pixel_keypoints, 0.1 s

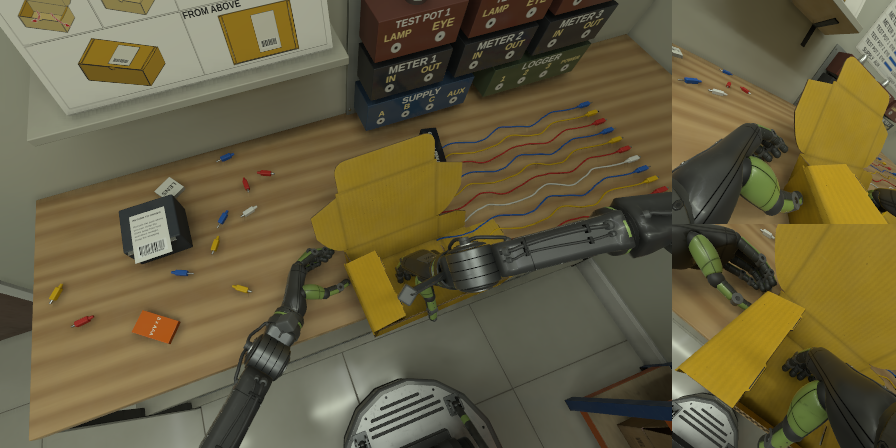R 165 144 711, 10 71 70, -42 -61 67, 90, tips 15 -13 122, 21 93 126, 3 92 125, -12 93 121, -28 93 108. L -1 92 719, 83 -25 49, 47 80 -38, 58, tips 14 -9 125, 21 -81 126, 4 -81 126, -13 -82 122, -28 -84 109. Base. Camera 1539, -1 -43 -90

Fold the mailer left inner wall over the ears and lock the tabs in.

R581549521591631520565583508t500509502i501503500m501506501r500500500l500501500 L446581511507589501493537507t501501500i500500500m500500500r500500500l500500500 B500500500
